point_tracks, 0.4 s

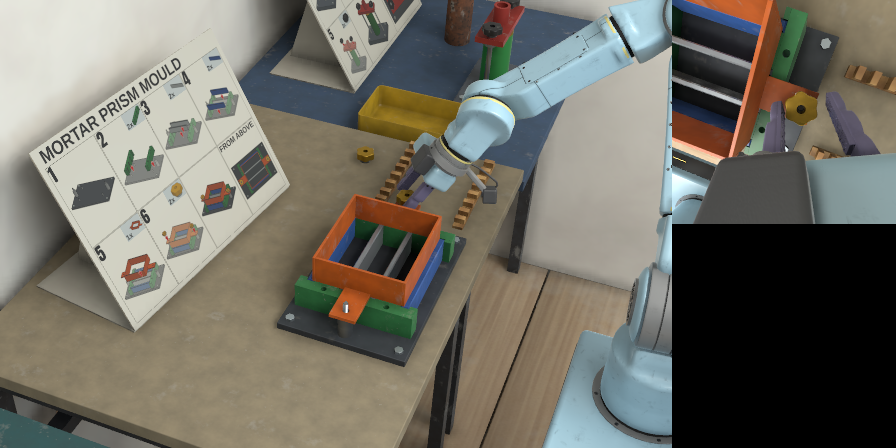R 118 -34 1662, -57 68 46, -12 -63 77, 42. Camera 1893, 2 -78 -63
0: (456.5, 147.1, 1.606)
1: (413.0, 213.5, 1.638)
2: (405.9, 189.5, 1.685)

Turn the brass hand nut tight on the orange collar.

0: (441.2, 135.0, 1.611)
1: (425.4, 212.2, 1.643)
2: (402.0, 191.7, 1.683)
